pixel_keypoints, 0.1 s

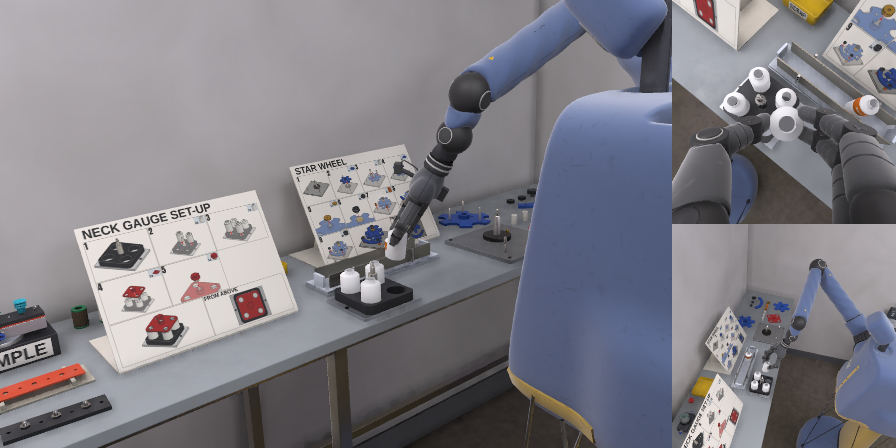R 145 22 1527, -41 80 44, 30 -34 89, 31, tips 0 -26 176, 15 26 178, -15 28 178. Base. Camera 629, -6 -96 -29

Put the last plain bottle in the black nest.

R584469484558536489561527481t500513496i500489496m500488496 B500500500
